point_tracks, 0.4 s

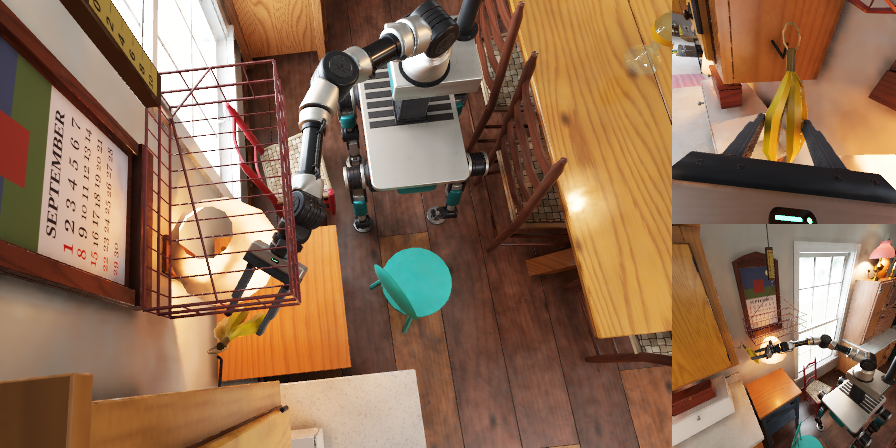R -197 210 1043, -48 87 8, -87 -48 13, 70. Camera 1449, -4 -30 -95
0: (270.4, 271.3, 1.033)
1: (262.4, 329.4, 1.037)
2: (227.6, 308.4, 1.049)

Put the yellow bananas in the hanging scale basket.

0: (272.4, 270.4, 1.035)
1: (261.6, 328.2, 1.033)
2: (230.0, 308.3, 1.046)
